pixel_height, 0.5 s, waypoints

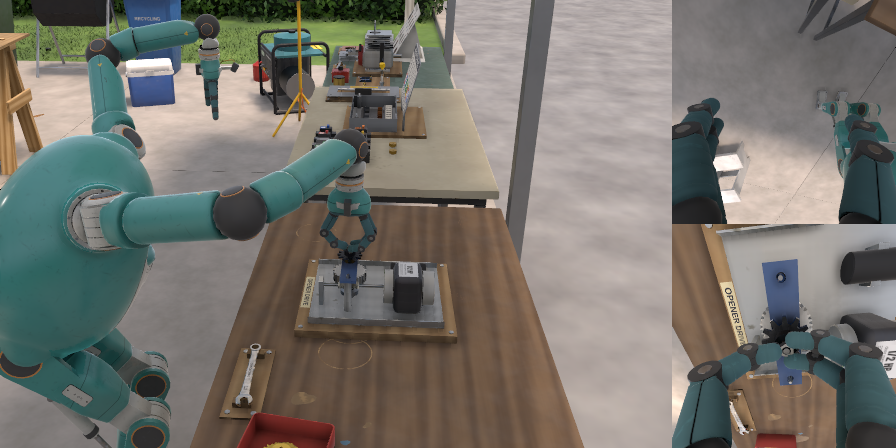R 27 701 1320, 0 100 1, 99 0 -11, 2, tips 0 -11 130, 12 10 130, -12 7 130. L -364 590 2012, 0 100 0, 23 0 -97, 126, tips 0 75 145, 12 -74 147, -12 -74 147. Base. Camera 829, 0 44 90, 100 0 0

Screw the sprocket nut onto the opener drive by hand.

R349248127499636500499t500504498i500498499m500498499 L213107237500500500500
